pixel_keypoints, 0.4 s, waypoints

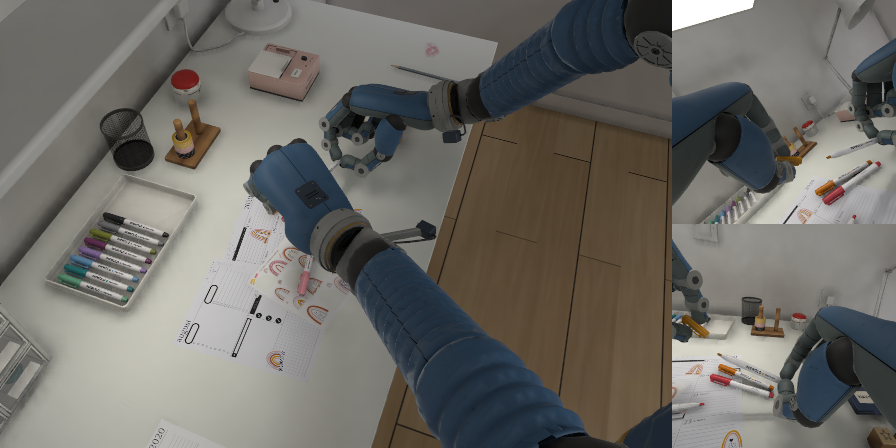R 7 -124 1134, -50 64 58, -73 -67 10, 0, tips 30 62 176, 33 86 179, 11 72 102, -19 69 90. L -94 -58 984, -37 7 93, 47 88 12, 0, tips 26 -57 198, 29 -94 200, 11 -72 102, -19 -69 90. Camera 897, 1 -59 -81

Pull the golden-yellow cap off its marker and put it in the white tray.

R520342495506415509498407511t502514494i503485491m500500499r500500500 L424426532396455516392438518t502487496i502513496m500500500r500500500
